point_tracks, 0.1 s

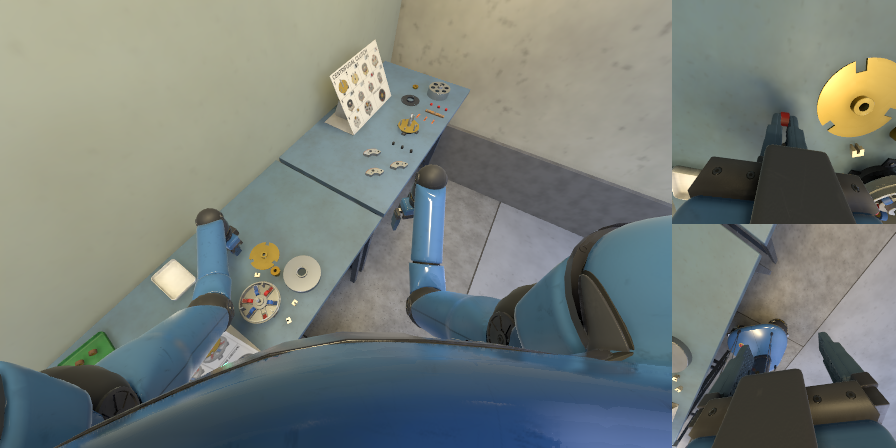R 246 -3 832, 0 50 86, 99 -14 8, 94. L -385 102 949, 0 51 86, 87 43 -25, 11. Base. Camera 895, 0 -51 -86
0: (418.4, 201.4, 0.728)
1: (391.6, 224.5, 0.827)
2: (424.2, 219.7, 0.837)
10: (222.4, 234.9, 0.846)
11: (237.7, 251.3, 0.945)
12: (231.6, 247.7, 0.953)
base: (0.000, 0.000, 0.000)

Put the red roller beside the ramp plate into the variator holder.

10: (222.2, 234.7, 0.844)
11: (236.5, 250.5, 0.945)
12: (232.5, 248.1, 0.950)
